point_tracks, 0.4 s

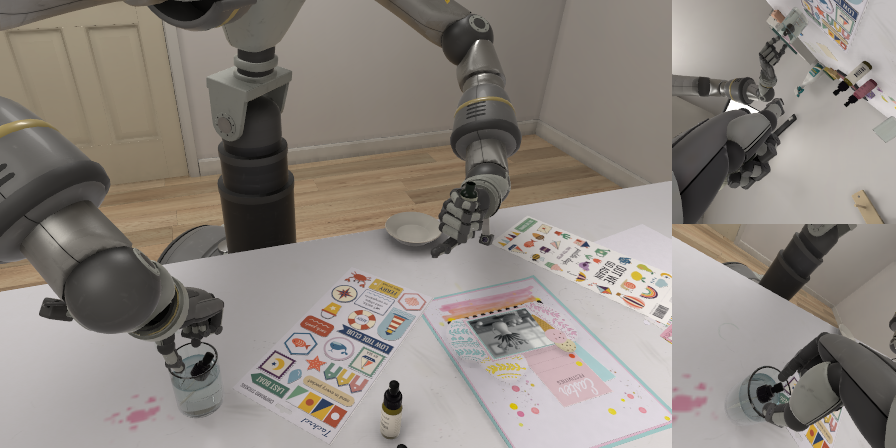R -176 150 594, -1 84 54, 23 -52 82, 18, tips 12 17 104, 12 58 106, 5 38 52, -9 36 47, -18 35 43. L 190 24 654, 21 43 -88, 98 -2 22, 0, tips 45 -84 65, 20 -39 47, 4 -28 51, -10 -27 50, -24 -36 60. Camera 1293, 0 -84 -54
0: (169.5, 269.3, 0.530)
1: (179.1, 361.3, 0.578)
2: (194.3, 337.8, 0.610)
3: (0.012, 0.017, 0.104)
4: (0.012, 0.058, 0.106)
5: (0.005, 0.038, 0.052)
6: (-0.009, 0.036, 0.047)
7: (-0.018, 0.035, 0.043)
10: (443.8, 205.1, 0.760)
11: (487.2, 241.0, 0.656)
12: (473.3, 241.4, 0.652)
13: (0.045, -0.084, 0.065)
14: (0.020, -0.039, 0.047)
15: (0.004, -0.028, 0.051)
16: (-0.010, -0.027, 0.050)
17: (-0.024, -0.036, 0.060)

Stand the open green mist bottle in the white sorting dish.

0: (164.0, 244.3, 0.512)
1: (175.3, 340.0, 0.563)
2: (189.5, 319.5, 0.591)
3: (0.012, 0.021, 0.104)
4: (0.012, 0.059, 0.106)
5: (0.005, 0.036, 0.059)
6: (-0.009, 0.036, 0.052)
7: (-0.019, 0.034, 0.047)
10: (443.8, 204.9, 0.760)
11: (487.2, 240.8, 0.656)
12: (473.3, 241.2, 0.652)
13: (0.046, -0.084, 0.065)
14: (0.020, -0.040, 0.046)
15: (0.004, -0.032, 0.047)
16: (-0.010, -0.029, 0.047)
17: (-0.024, -0.037, 0.059)
